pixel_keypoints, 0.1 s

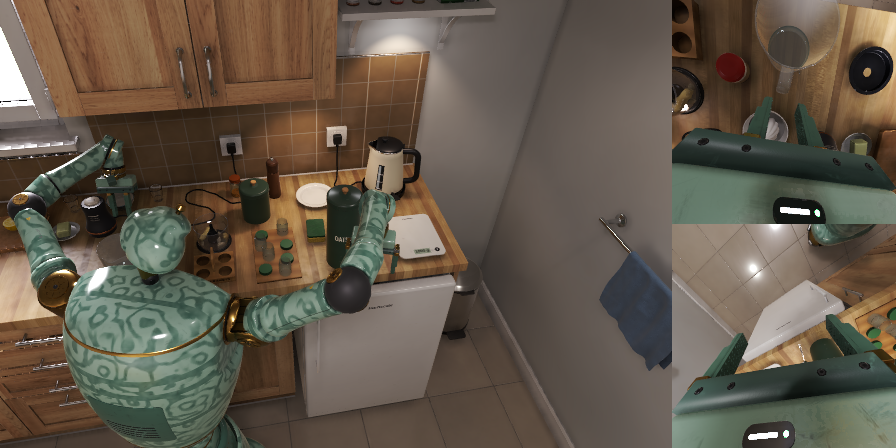R 95 113 1315, -2 74 67, -99 -12 10, 110. L -696 -38 1565, 0 92 38, -100 3 -6, 33. Base. Camera 1215, 2 -74 -67

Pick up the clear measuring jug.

R537512500 L281435504277488504298488504 B500500500
